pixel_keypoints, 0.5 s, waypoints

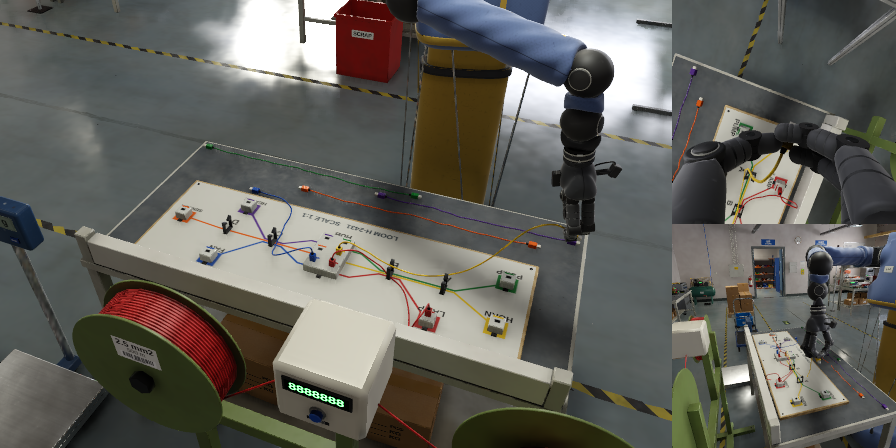R 519 12 1304, 17 80 58, -9 60 -80, 0, tips 0 -13 160, 15 -1 157, -15 17 162. Base. Camera 1184, 0 -76 -64

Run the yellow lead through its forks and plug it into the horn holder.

R773467493759530494761540494t500517490i500495496m500478486 B500500500
